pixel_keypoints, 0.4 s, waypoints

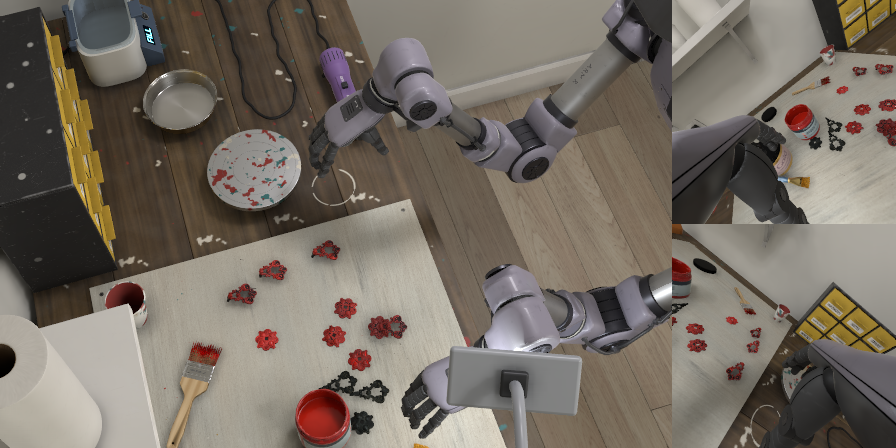R 27 -114 1762, 5 50 86, -96 28 -10, 96, tips 15 -12 123, 26 105 124, 5 106 125, -16 106 122, -40 102 103. L 167 261 1537, 5 50 86, 96 -28 10, 96, tips 15 12 123, 26 -105 124, 5 -106 125, -16 -106 122, -40 -102 103. Base. Camera 2402, -5 -50 -87

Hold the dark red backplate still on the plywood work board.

R512339501546385501483412501 L611705502643732502572765502 B474418546
